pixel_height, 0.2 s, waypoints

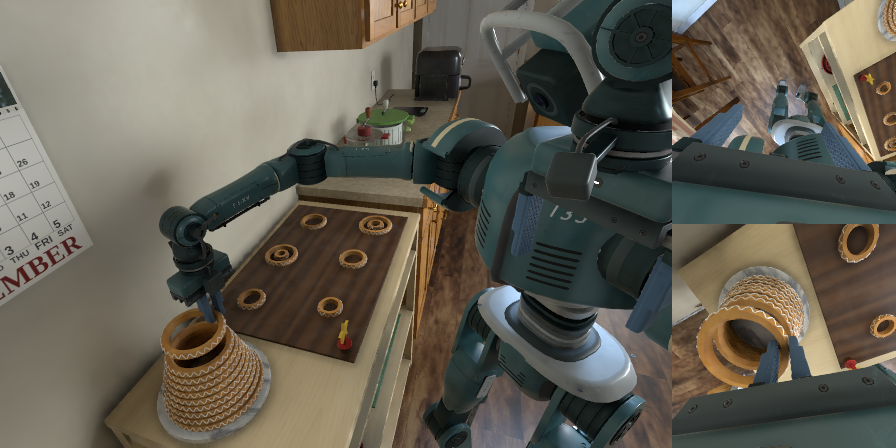R -288 532 543, 1 100 0, 53 0 85, 15. L 210 244 273, 0 100 0, -43 0 90, 110. Base. Camera 715, -4 53 85, 100 7 0

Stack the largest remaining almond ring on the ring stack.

R214313180500500500495
